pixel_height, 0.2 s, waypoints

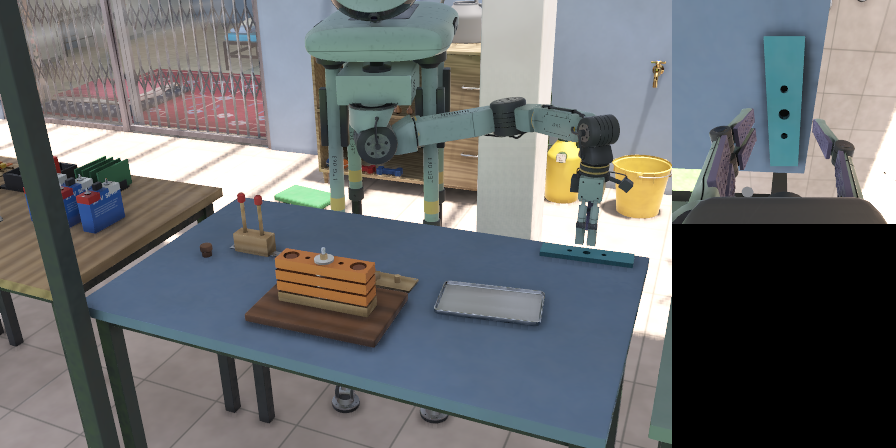R 548 759 1544, -1 100 0, 41 0 91, 70. Base. Camera 826, -2 42 91, 100 6 0

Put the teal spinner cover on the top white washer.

R588231067500500499500 B500500500
